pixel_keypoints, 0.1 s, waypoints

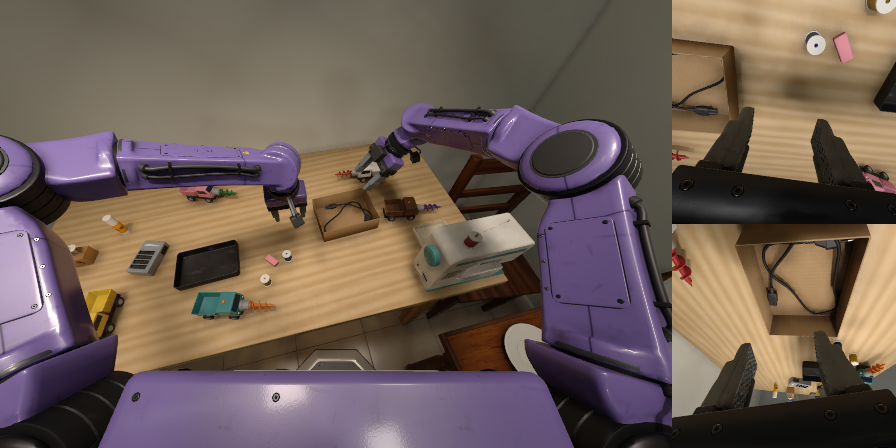R 86 -143 689, -56 48 67, 32 88 -36, 60. L -129 -29 626, -9 40 91, -97 17 -17, 60. Base. Head 0 55. Camera 1462, 0 -57 -82

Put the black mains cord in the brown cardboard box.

done
